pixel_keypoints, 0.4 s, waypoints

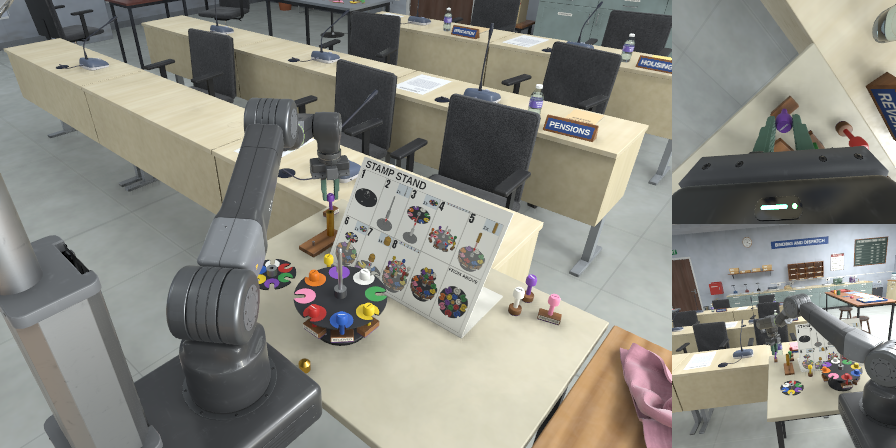R -17 -86 1533, 2 83 55, 98 -12 15, 24. Base. Camera 850, -2 -83 -55

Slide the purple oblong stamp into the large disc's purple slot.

R474394449473452450479449453 B500500500
